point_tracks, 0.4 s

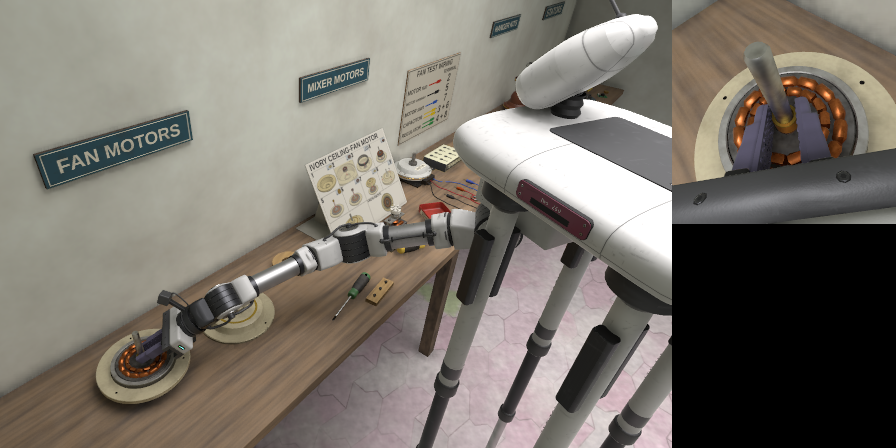R -440 294 1025, -84 54 8, -29 -56 78, 21. Base. Camera 919, 5 -82 -57
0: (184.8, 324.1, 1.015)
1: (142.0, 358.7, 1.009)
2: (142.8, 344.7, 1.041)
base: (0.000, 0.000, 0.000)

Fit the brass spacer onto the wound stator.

0: (184.3, 324.1, 1.014)
1: (141.4, 361.5, 1.003)
2: (142.6, 342.2, 1.047)
